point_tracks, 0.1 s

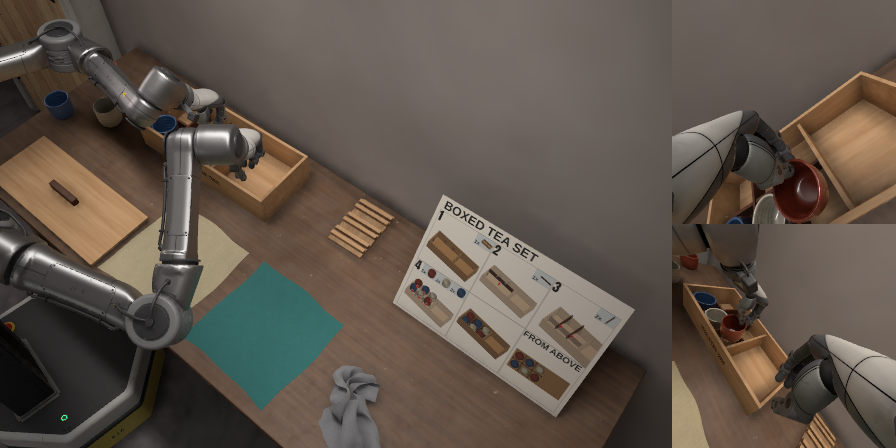R -204 -123 1393, 2 56 83, 23 -81 55, 21, tips 16 32 134, 25 69 135, 7 69 135, -11 43 71. L -313 -240 1589, -2 60 80, -61 62 -49, 0, tips 18 -45 134, 26 -58 135, 7 -58 135, -11 -47 60. Base. Camera 1300, -2 -56 -83
0: (236.0, 131.4, 1.294)
1: (241.2, 175.0, 1.382)
2: (246.8, 161.3, 1.404)
3: (0.016, 0.032, 0.134)
4: (0.025, 0.069, 0.135)
5: (0.007, 0.069, 0.135)
6: (-0.011, 0.043, 0.071)
10: (206.1, 93.1, 1.494)
11: (210.0, 131.4, 1.584)
12: (215.5, 127.1, 1.594)
13: (0.018, -0.045, 0.134)
14: (0.026, -0.058, 0.135)
15: (0.007, -0.058, 0.135)
16: (-0.011, -0.047, 0.060)
base: (0.000, 0.000, 0.000)

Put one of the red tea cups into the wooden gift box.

0: (236.1, 131.5, 1.294)
1: (241.3, 175.0, 1.382)
2: (246.8, 161.4, 1.404)
10: (205.7, 95.9, 1.500)
11: (209.6, 133.9, 1.591)
12: (215.1, 129.6, 1.600)
13: (0.015, -0.065, 0.126)
14: (0.023, -0.049, 0.132)
15: (0.006, -0.051, 0.131)
16: (-0.011, -0.046, 0.061)
